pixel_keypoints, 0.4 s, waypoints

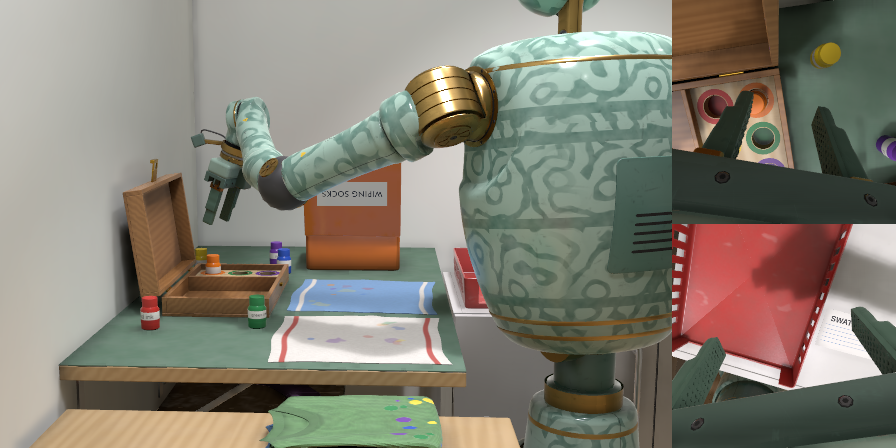R 474 -55 1952, -11 92 37, 90 -7 43, 110. L -238 -16 1848, -32 91 26, 42 -12 90, 52. Base. Camera 399, 0 -99 -15

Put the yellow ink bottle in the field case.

R732378499696461499744456499 L420451520392505527374512527 B500500500
